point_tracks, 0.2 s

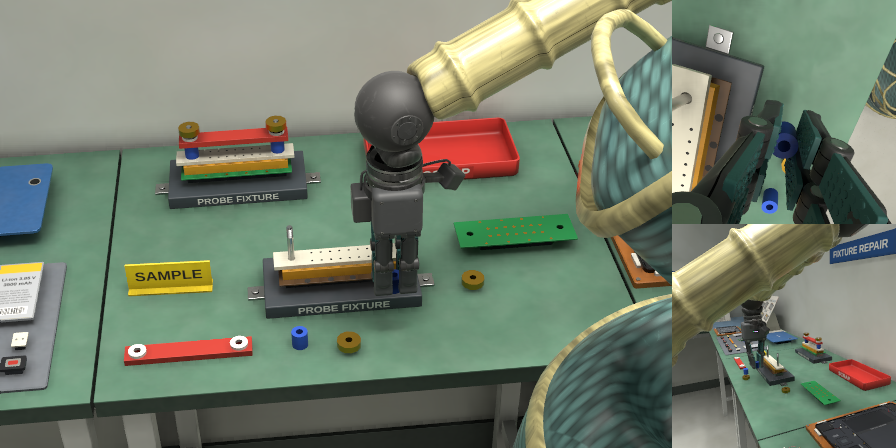R 70 61 1352, 3 79 61, 9 61 -79, 15. Camera 963, -3 -79 -61
0: (393.3, 193.0, 1.279)
1: (391.4, 264.0, 1.366)
2: (395.1, 282.6, 1.338)

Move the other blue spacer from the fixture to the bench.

0: (396.0, 228.8, 1.291)
1: (394.1, 298.7, 1.376)
2: (397.2, 314.8, 1.353)
